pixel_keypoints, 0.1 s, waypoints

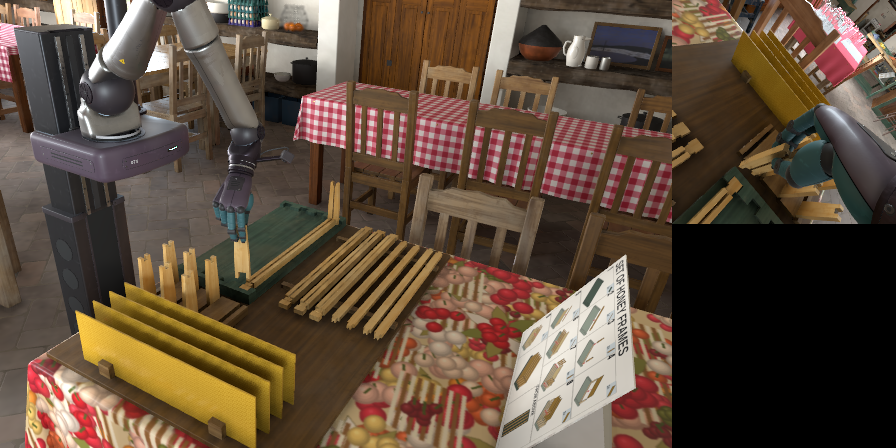R -217 25 1181, -6 90 43, -15 42 -89, 5, tips 15 36 124, 24 56 125, 7 56 125, -10 42 56, -22 42 51. Base. Camera 1526, 5 -89 -45

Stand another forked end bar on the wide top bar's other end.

R408446531411514527407518533t501514495i498491497m499492496r500500500l501500500 B500500500
